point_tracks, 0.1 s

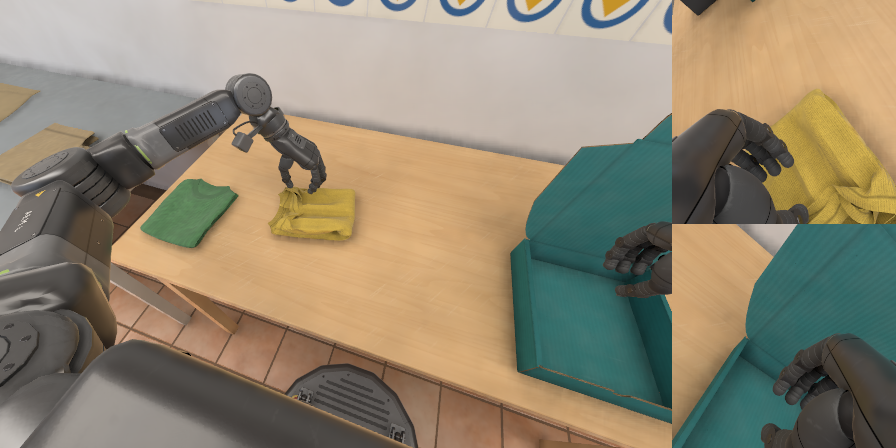R 420 77 387, 2 60 80, 32 -76 56, 26, tips 15 26 124, 21 68 125, 4 67 126, -13 67 122, -28 70 109. L -85 -92 632, -13 58 80, -98 -18 -3, 35, tips 15 -22 124, 21 -72 125, 4 -72 125, -12 -73 122, -27 -74 109. Base. Head 18 51. Camera 566, -2 -60 -80
0: (713.1, 227.6, 0.290)
1: (625.4, 289.6, 0.374)
2: (616.0, 262.0, 0.400)
3: (0.015, 0.026, 0.124)
4: (0.021, 0.068, 0.125)
5: (0.004, 0.067, 0.126)
6: (-0.013, 0.067, 0.122)
7: (-0.028, 0.070, 0.109)
10: (301.0, 143.5, 0.535)
11: (288.4, 182.6, 0.631)
12: (311.0, 186.8, 0.633)
13: (0.015, -0.022, 0.124)
14: (0.021, -0.072, 0.125)
15: (0.004, -0.072, 0.125)
16: (-0.012, -0.073, 0.122)
17: (-0.027, -0.074, 0.109)
base: (0.000, 0.000, 0.000)
head: (0.322, 0.888)

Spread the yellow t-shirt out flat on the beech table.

0: (712.9, 227.7, 0.291)
1: (625.3, 289.7, 0.374)
2: (615.9, 262.0, 0.400)
5: (0.004, 0.068, 0.126)
7: (-0.028, 0.069, 0.109)
10: (324.5, 149.2, 0.538)
11: (304.8, 185.6, 0.632)
12: (327.2, 190.9, 0.637)
17: (-0.027, -0.075, 0.109)
